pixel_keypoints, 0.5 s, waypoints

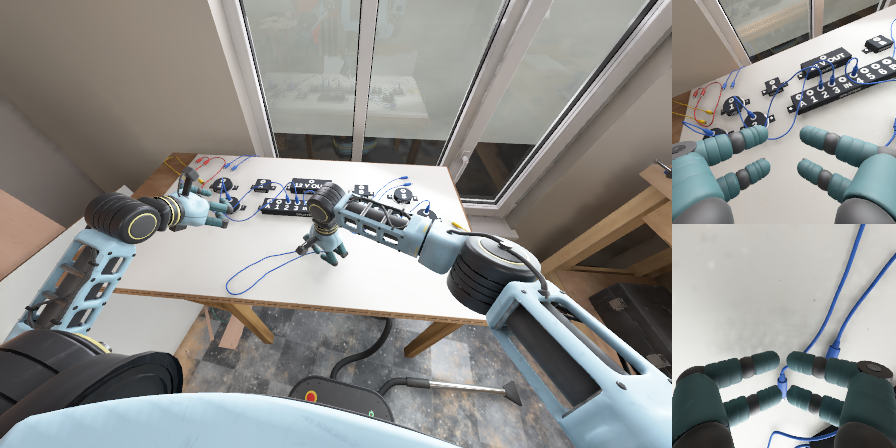R -32 84 651, -6 58 81, -72 -59 37, 5, tips 19 -11 107, 19 10 105, -19 10 105, -19 -10 105. L -300 -53 570, 16 -20 97, 90 44 -6, 26, tips 19 21 109, 19 -21 109, -19 -21 109, -19 21 109. Base. Head 12 50. Camera 589, 0 -63 -77

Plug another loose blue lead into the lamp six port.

R489516535492554528484543532t500500503i500502503m500502504r500498504 L342477500389473501375463500t500500500i500500500m500500500r500500500
